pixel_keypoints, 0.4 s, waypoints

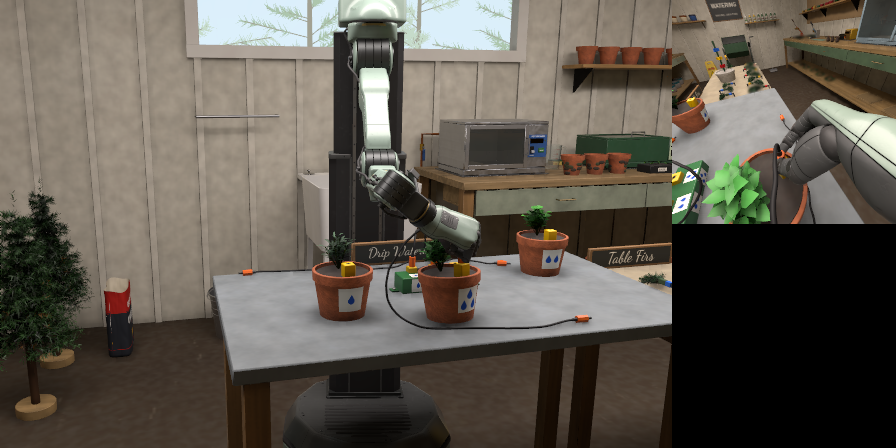R 292 67 1437, 21 61 76, 93 10 -34, 2, tips 18 41 148, 21 71 150, 8 54 76, -13 52 67. Base. Camera 543, 0 -98 -21

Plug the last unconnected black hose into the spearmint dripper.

R619492499620539498626540499t507532487i506471486m500499500r500500500 B500500500
